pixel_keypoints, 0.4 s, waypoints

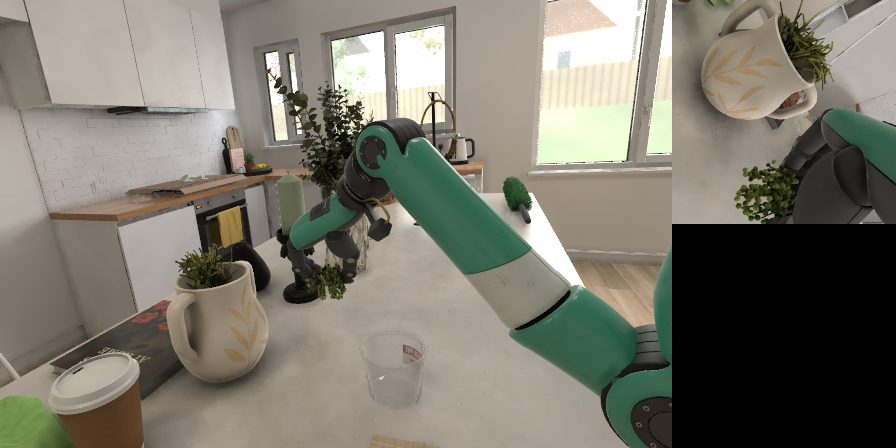R -12 89 627, 18 72 67, -97 1 25, 34, tips 22 28 153, 29 81 154, 6 85 155. Camera 357, -8 -96 -25

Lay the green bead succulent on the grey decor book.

R416383465452474469430475467t501514498i500495499m500493498
